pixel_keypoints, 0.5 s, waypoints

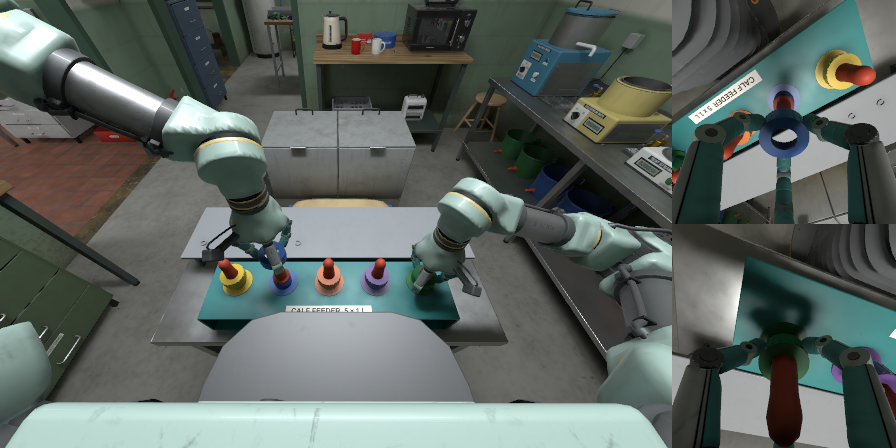R 213 126 538, 0 64 77, -98 -16 13, 48, tips 0 -32 146, 28 14 146, -29 16 146. L -132 61 463, 0 64 77, -100 -2 2, 49, tips 0 32 146, 28 -16 146, -28 -16 146. Base. Head 0 50. Camera 619, 0 -64 -77

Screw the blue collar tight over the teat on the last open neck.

R605535500603577505571575494t500497500i502501500m497502500 L424505567427555554451556554t500486495i480510492m519511492 B500500500
